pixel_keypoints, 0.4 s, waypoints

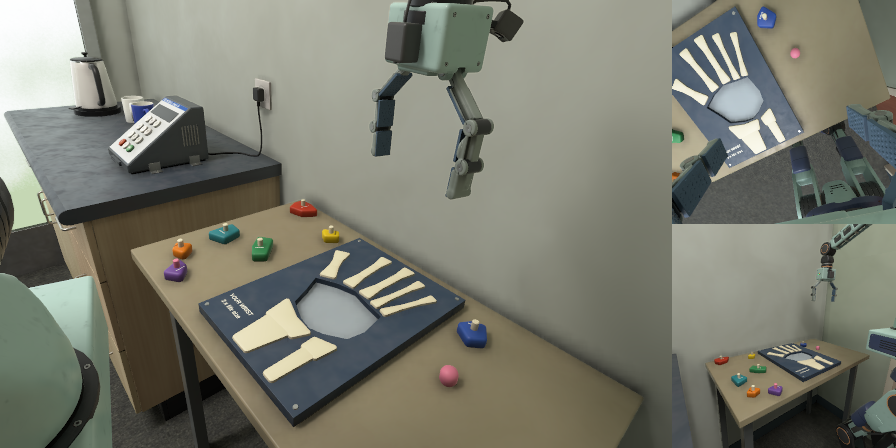R 96 -62 489, -5 88 47, 46 44 -77, 138. Base. Camera 516, 5 -88 -47

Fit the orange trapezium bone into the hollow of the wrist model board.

R592268501542394501622460501 B502564499
